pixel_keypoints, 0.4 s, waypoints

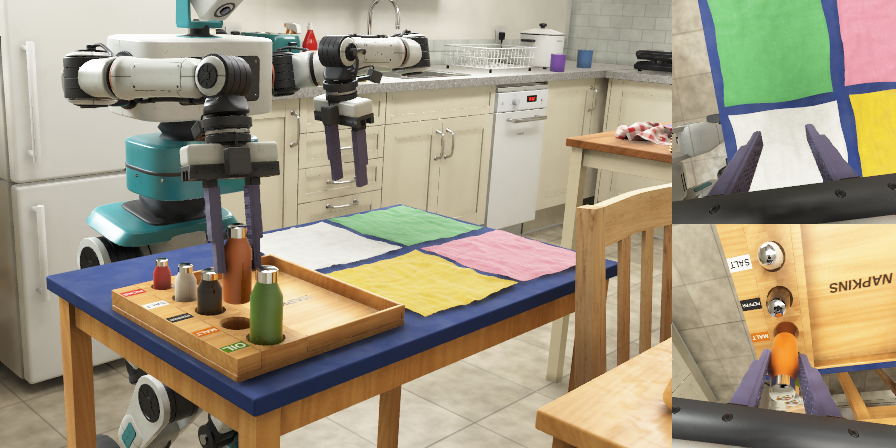R -138 54 1143, 7 100 3, 91 -7 42, 40. L 27 -97 1689, 10 92 37, 66 22 -72, 64. Base. Camera 480, 3 -96 -26

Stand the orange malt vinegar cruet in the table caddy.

R395459508383587508419582506 L507344500526434500499423500 B500500500
